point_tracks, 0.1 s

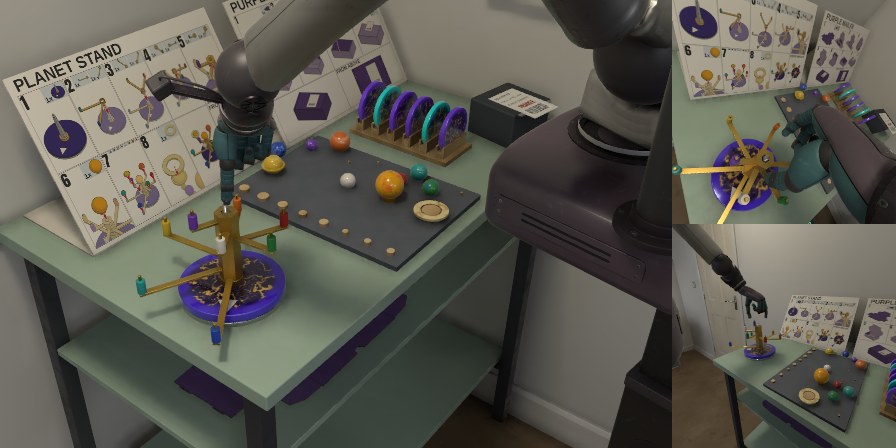R -148 -61 1102, -15 83 55, -5 -56 83, 38, tips 15 11 126, 16 84 127, 6 45 89, -10 40 66, -21 39 59. Base. Camera 764, 0 -83 -56
0: (234.0, 99.3, 1.037)
1: (226.0, 189.8, 1.078)
2: (228.6, 168.1, 1.126)
3: (0.015, 0.011, 0.126)
4: (0.016, 0.084, 0.127)
5: (0.006, 0.045, 0.089)
6: (-0.010, 0.040, 0.066)
7: (-0.021, 0.039, 0.059)
base: (0.000, 0.000, 0.000)

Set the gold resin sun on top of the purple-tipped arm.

0: (234.2, 99.3, 1.037)
1: (224.9, 200.8, 1.055)
2: (229.9, 158.3, 1.149)
3: (0.015, -0.011, 0.123)
4: (0.022, 0.105, 0.125)
5: (0.005, 0.099, 0.126)
6: (-0.010, 0.040, 0.065)
